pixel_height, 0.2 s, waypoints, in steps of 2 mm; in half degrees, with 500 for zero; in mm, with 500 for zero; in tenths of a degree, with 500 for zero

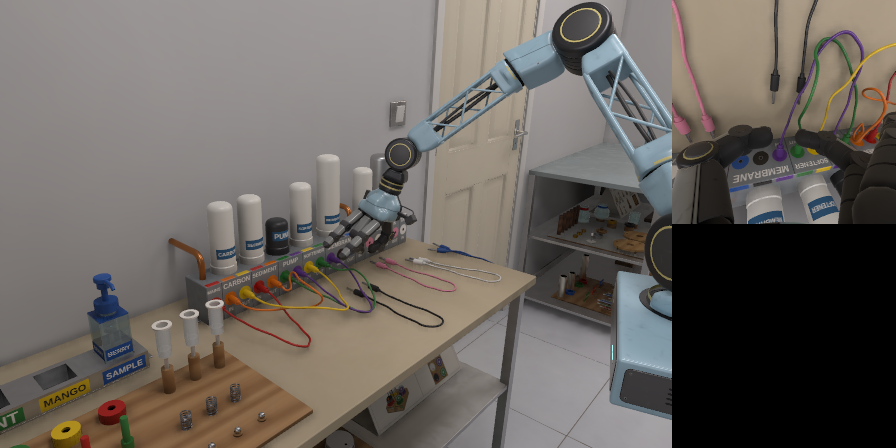R 79 514 1264, -33 95 -2, -67 -24 -70, 26, tips 0 -26 158, 30 125 157, 0 24 160, -30 124 157. Base. Camera 1415, 0 33 95, 100 0 0

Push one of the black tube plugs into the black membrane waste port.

R373258445512501487499t500500500m500500500r500500500 B500500500
